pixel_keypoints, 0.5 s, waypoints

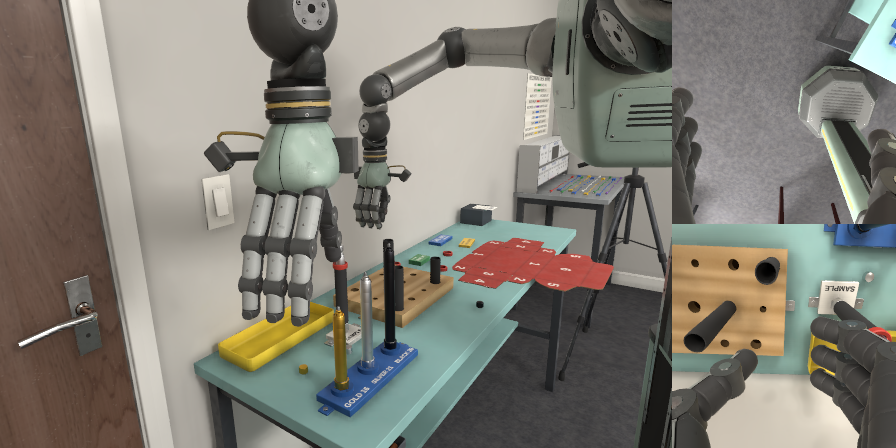R 102 -13 1113, 4 97 26, -54 24 -81, 41, tips 0 -30 145, 23 28 146, 0 29 146, -23 28 147. L -28 48 435, 4 97 26, 32 -26 91, 126, tips 0 76 145, 23 -74 147, 0 -74 147, -23 -74 147. Base. Camera 524, -4 -97 -26

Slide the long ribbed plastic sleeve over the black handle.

R548427599552487592544494601t500500500i500500500m500500500r500500500 L464388502495536502439615502 B500500500
